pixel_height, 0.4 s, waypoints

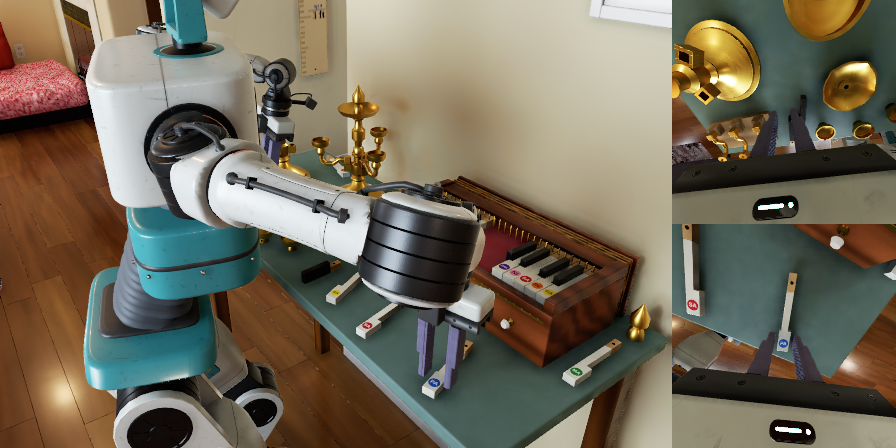R 145 629 663, 0 100 0, 78 0 -63, 33. L -181 588 1306, -19 98 -2, 48 7 -88, 24. Base. Camera 658, -1 48 87, 100 2 0

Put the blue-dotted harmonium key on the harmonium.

R437375022500500500467 L266176070
